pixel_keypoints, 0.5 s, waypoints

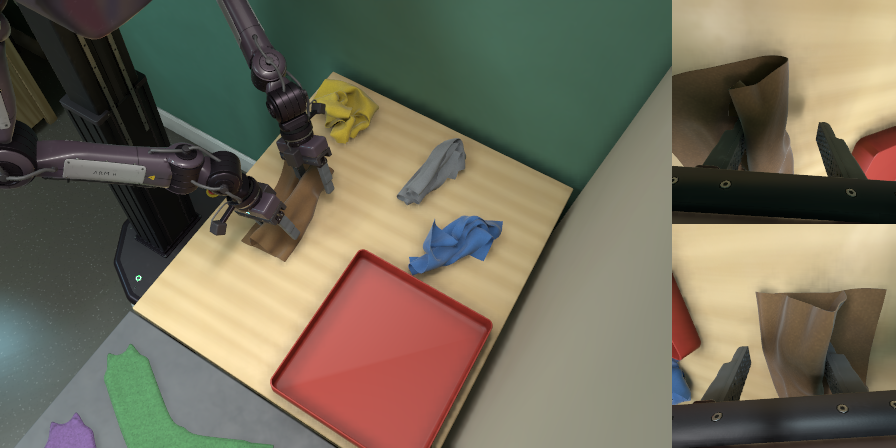R -117 12 1275, 46 51 72, -76 -19 62, 65. L -43 -88 1333, 28 76 58, 76 20 -62, 64. Base. Camera 1957, 2 -48 -88

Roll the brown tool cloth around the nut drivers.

R411461500458513500427499502 L462371500493443500463433503 B500500500
